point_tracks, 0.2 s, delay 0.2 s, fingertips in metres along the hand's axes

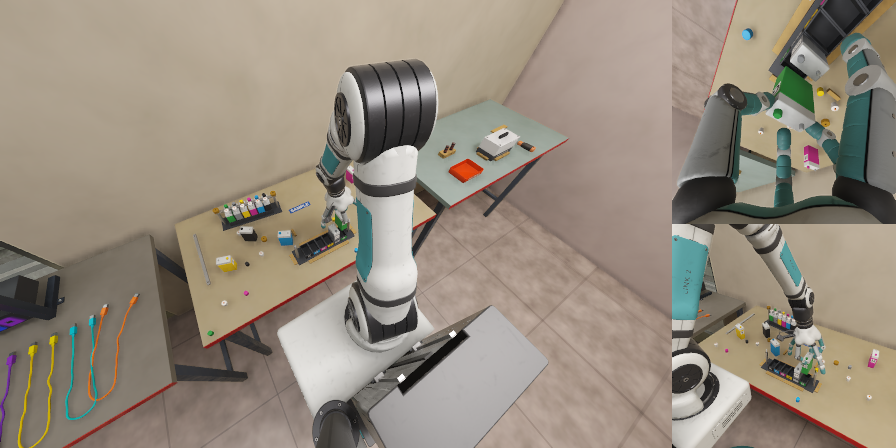R 29 -43 885, 18 46 87, -24 -84 49, 41, tips 0 -30 146, 89 -29 145, 20 29 147, -12 16 142, -89 -29 145. Base. Camera 861, 0 -58 -82
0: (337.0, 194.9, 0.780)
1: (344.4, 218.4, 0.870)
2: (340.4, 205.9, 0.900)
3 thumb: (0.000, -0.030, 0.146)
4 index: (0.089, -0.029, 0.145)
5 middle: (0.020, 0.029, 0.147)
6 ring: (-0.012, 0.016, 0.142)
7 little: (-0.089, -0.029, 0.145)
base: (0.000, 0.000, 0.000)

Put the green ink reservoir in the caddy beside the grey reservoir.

0: (336.9, 204.3, 0.822)
1: (343.5, 224.3, 0.915)
2: (340.7, 215.0, 0.938)
3 thumb: (0.000, -0.018, 0.142)
5 middle: (0.012, 0.012, 0.140)
